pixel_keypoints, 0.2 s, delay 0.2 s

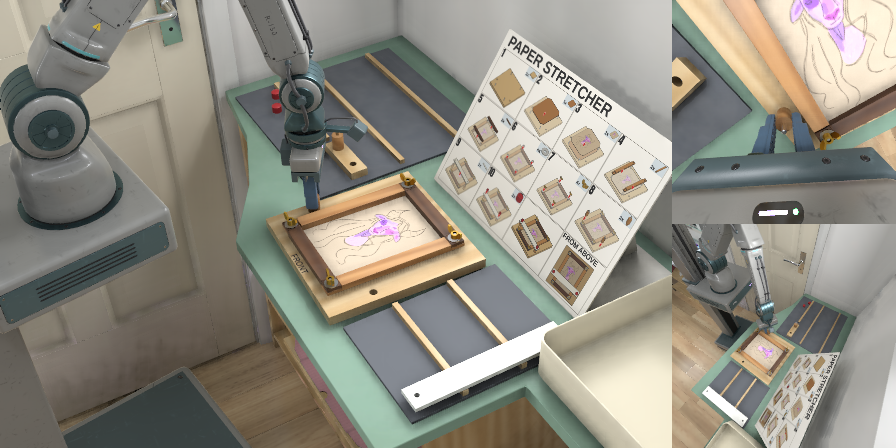R -40 -48 1636, 6 76 64, -8 64 -76, 20. Base. Camera 1065, -7 -76 -64

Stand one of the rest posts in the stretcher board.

R470374500478443505475475496 B500500500
